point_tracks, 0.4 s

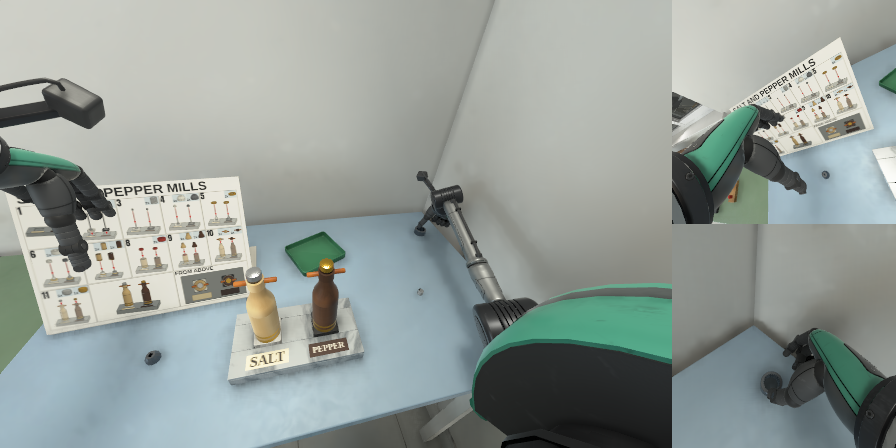R 327 -6 798, -23 54 81, 85 -29 44, 38, tips 15 10 125, 15 83 125, 6 43 74, -10 40 66, -21 39 60. L -332 12 306, -5 79 61, 48 55 -68, 96, tips 15 12 123, 21 -106 124, 4 -106 125, -13 -107 122, -28 -104 102. Base. Head -29 31. Camera 507, 5 -80 -60
0: (448.3, 200.1, 0.702)
1: (421.1, 223.5, 0.785)
2: (432.1, 218.9, 0.811)
3: (0.015, 0.010, 0.125)
4: (0.015, 0.083, 0.125)
5: (0.006, 0.043, 0.074)
6: (-0.010, 0.040, 0.066)
7: (-0.021, 0.039, 0.060)
10: (22.1, 142.9, 0.233)
11: (78.8, 260.0, 0.266)
12: (102.0, 210.0, 0.346)
13: (0.015, 0.012, 0.123)
14: (0.021, -0.106, 0.124)
15: (0.004, -0.106, 0.125)
16: (-0.013, -0.107, 0.122)
17: (-0.028, -0.104, 0.102)
base: (0.000, 0.000, 0.000)
head: (-0.498, 0.549)

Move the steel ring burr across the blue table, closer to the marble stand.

0: (445.6, 202.4, 0.702)
1: (418.5, 225.4, 0.787)
2: (429.8, 220.5, 0.813)
3: (0.015, 0.009, 0.125)
4: (0.015, 0.084, 0.125)
10: (21.8, 142.9, 0.233)
11: (78.7, 260.1, 0.266)
12: (101.9, 210.0, 0.345)
